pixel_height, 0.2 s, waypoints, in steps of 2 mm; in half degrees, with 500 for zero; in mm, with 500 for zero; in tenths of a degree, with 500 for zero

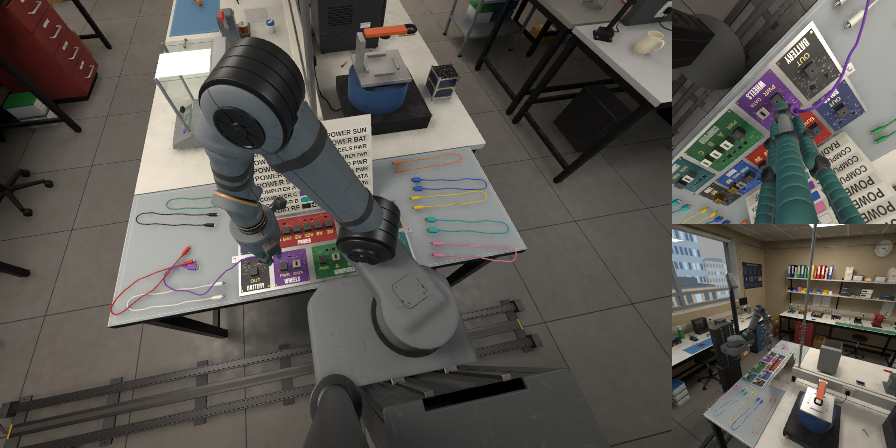R -182 699 265, -1 100 -2, -98 -1 -20, 22. Base. Camera 1697, 0 89 46, 100 0 0

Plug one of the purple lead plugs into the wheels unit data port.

R270255499500500500495 B500452499
